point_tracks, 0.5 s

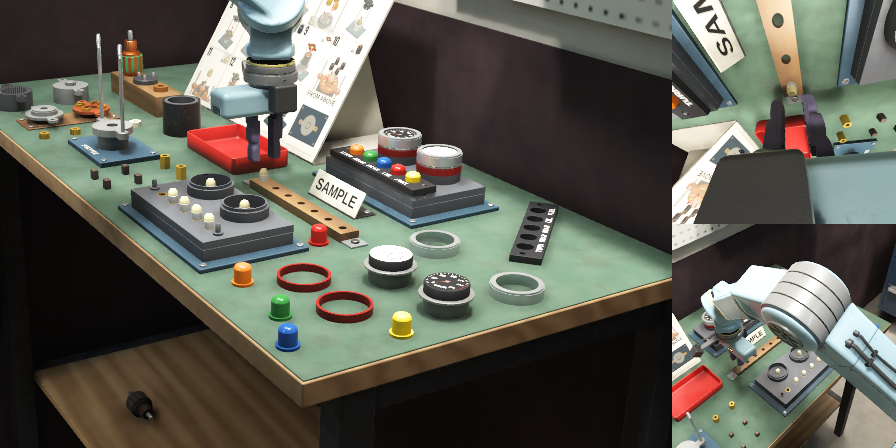R -86 -99 1472, -3 93 36, -85 17 -50, 19. Camera 496, 3 -93 -36
0: (269.7, 57.9, 1.429)
1: (282.0, 146.0, 1.482)
2: (256.3, 150.0, 1.462)

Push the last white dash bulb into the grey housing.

0: (268.6, 64.1, 1.430)
1: (281.1, 151.8, 1.483)
2: (255.4, 156.0, 1.463)
